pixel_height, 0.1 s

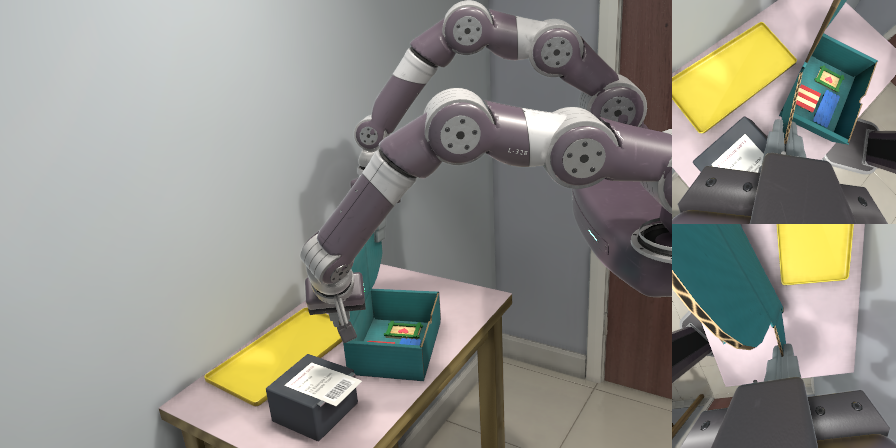R 19 589 1297, -6 100 -7, -83 -1 56, 1. L -65 617 1023, 0 82 57, 100 0 0, 6. Base. Camera 777, -5 39 92, 99 12 0

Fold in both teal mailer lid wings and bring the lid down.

R379235188500520500499 L345315160500481500495 B500500500
